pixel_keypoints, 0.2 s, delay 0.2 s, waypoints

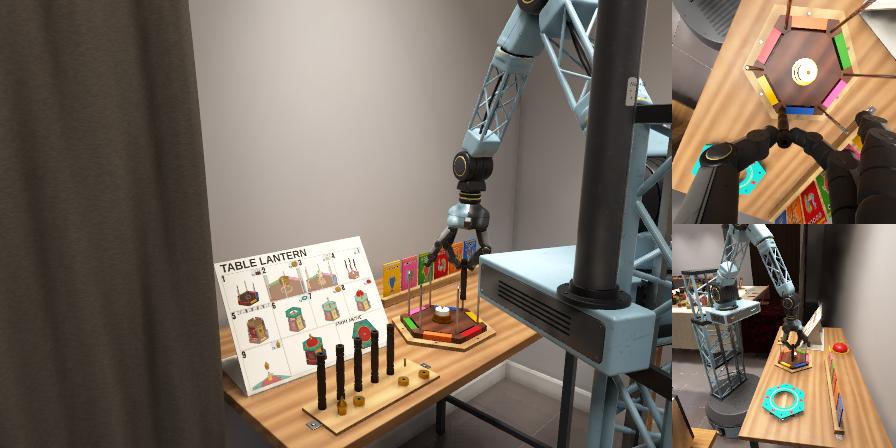R 370 110 1354, -2 97 23, -94 -9 32, 11, tips 0 -18 175, 30 101 174, 0 16 178, -30 95 177. Base. Camera 1377, -2 -98 -21

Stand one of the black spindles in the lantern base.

R629515506630575507622574505t500512495i500500500m500481491r500501499 B499500500
